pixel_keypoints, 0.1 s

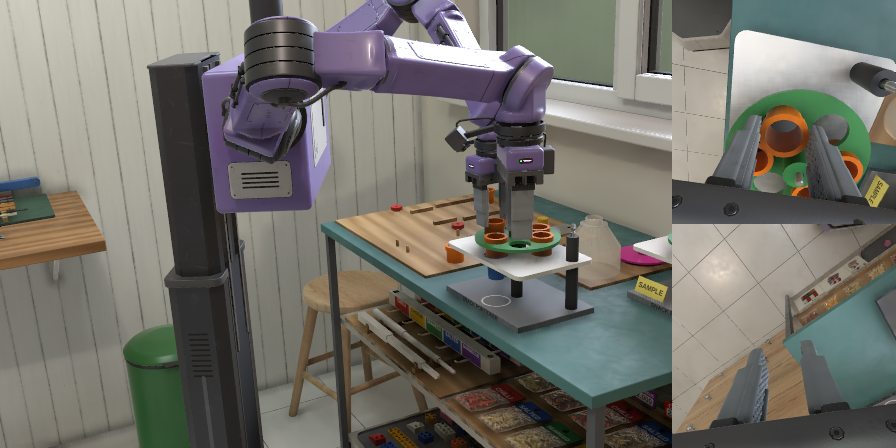R 263 4 1167, 6 95 29, 3 -30 95, 32. L 301 -13 1548, 7 95 29, 91 -18 37, 42. Base. Camera 634, -7 -95 -30

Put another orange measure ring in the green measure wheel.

R681380500 L655403501668490500644498502 B500500500
